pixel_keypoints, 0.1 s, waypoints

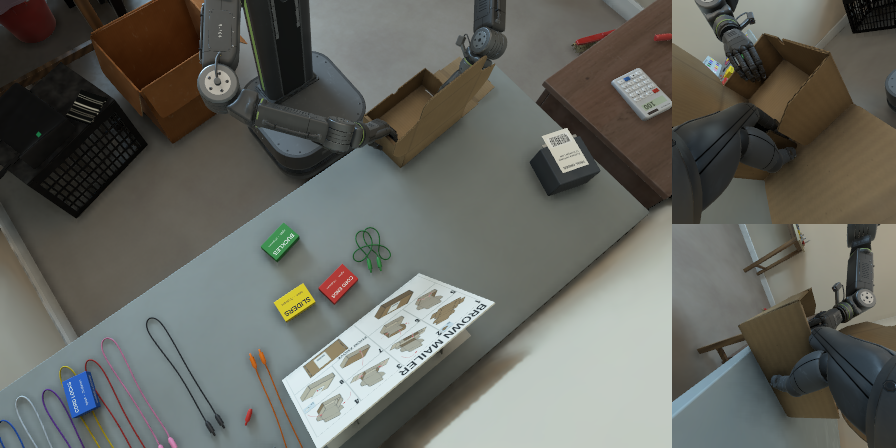R 125 -216 1284, 39 45 81, 62 -78 13, 13, tips 13 31 104, 18 61 105, 4 53 105, -10 54 102, -23 56 92. L 308 -341 1341, 2 37 93, 76 -60 23, 0, tips 15 -35 103, 18 -45 104, 3 -46 103, -11 -48 101, -23 -45 92. Base. Camera 1939, 1 -33 -94

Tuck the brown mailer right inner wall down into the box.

R531337497542388496550370496t499500500i500503500m500500499r500503500l500501500 L615281505608319505603324505t500483492i499507497m500500500r500500500l500500500 B500500500
